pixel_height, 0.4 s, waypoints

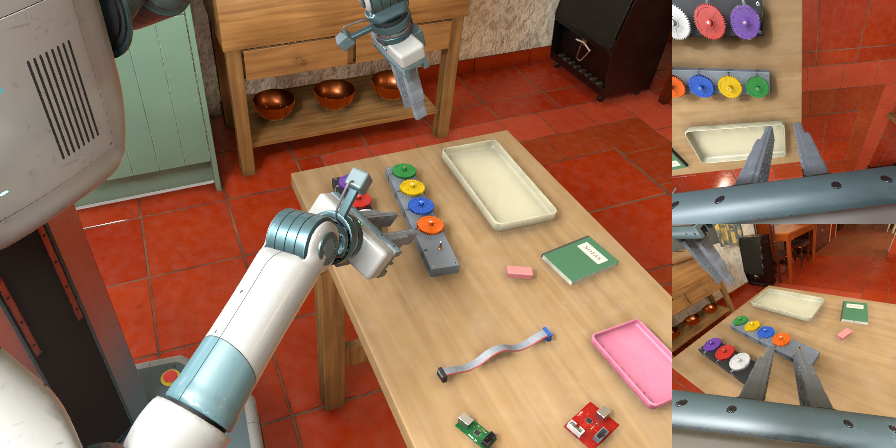R 92 630 699, 53 52 67, 67 23 -71, 32. L 145 600 1013, 30 94 15, -38 -3 92, 32. Camera 739, -1 66 75, 100 1 0

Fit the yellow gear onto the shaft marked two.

done
